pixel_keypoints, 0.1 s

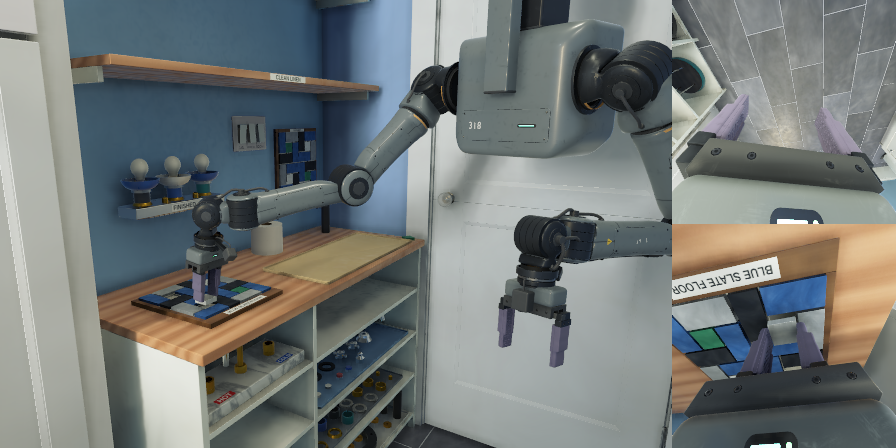R -321 172 1200, -12 95 28, -52 18 -84, 36. L 353 228 885, -4 99 12, 57 12 -81, 94. Base. Camera 465, 0 -98 -21

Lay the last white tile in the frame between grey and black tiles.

R372536501377600497364608504 L697589500
